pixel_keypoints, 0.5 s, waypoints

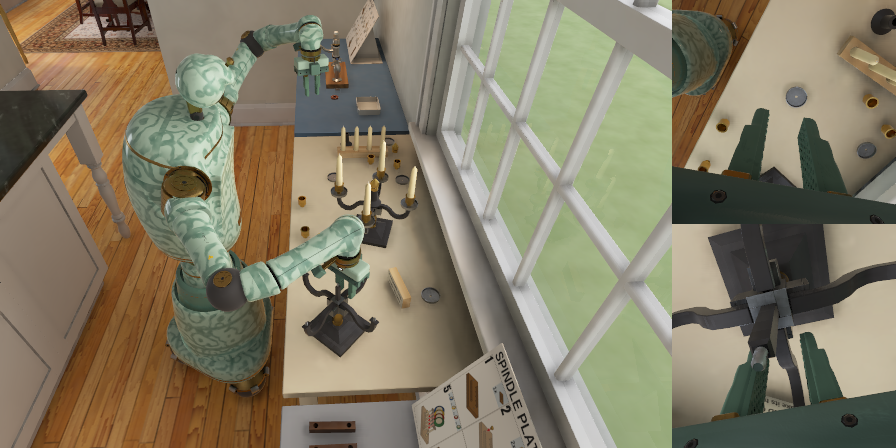R 27 173 1129, 1 73 68, -76 -44 48, 28. L -86 -472 1532, -1 74 67, 93 -24 28, 26. Base. Camera 1023, 0 -74 -68

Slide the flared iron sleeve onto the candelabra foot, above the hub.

R509545489516599491502585491 L476255512 B500500500
